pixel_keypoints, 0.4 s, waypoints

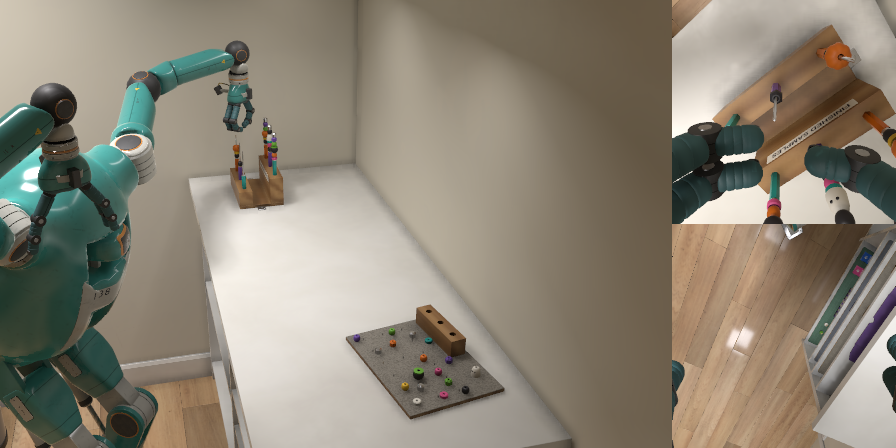R -465 16 1375, -1 90 43, 71 -30 64, 126, tips 0 -75 146, 12 74 147, -12 74 147. L -289 -287 2368, 0 90 43, 44 -39 81, 23, tips 0 20 129, 12 -19 130, -12 -20 130. Base. Camera 1772, 0 -90 -43

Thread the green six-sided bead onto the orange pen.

R229418500 L416317444422375443414379446t500499500i500502500m500503500 B500500500
